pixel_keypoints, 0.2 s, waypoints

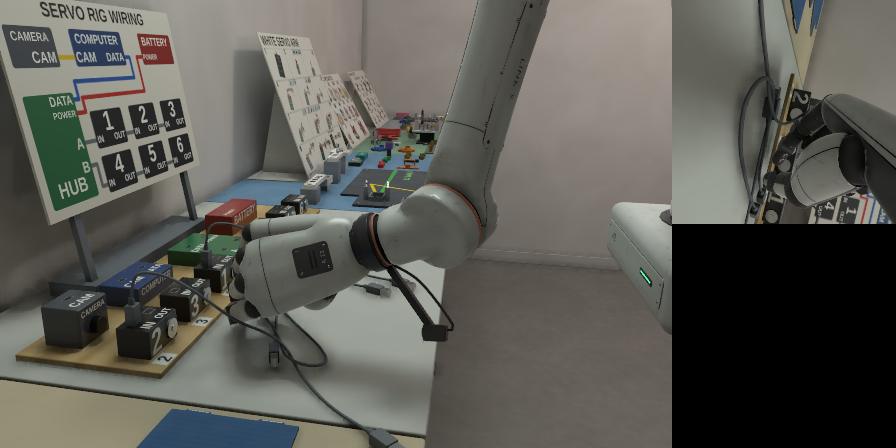R -106 102 766, -44 27 86, -86 13 -49, 0, tips 29 51 177, 30 85 178, 8 53 98, -14 52 85, -30 52 80. Base. Camera 344, 1 -96 -28

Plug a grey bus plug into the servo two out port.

R452578518426602516412606516t500500500i500500500m500500500r500499501l501500500 B500500500
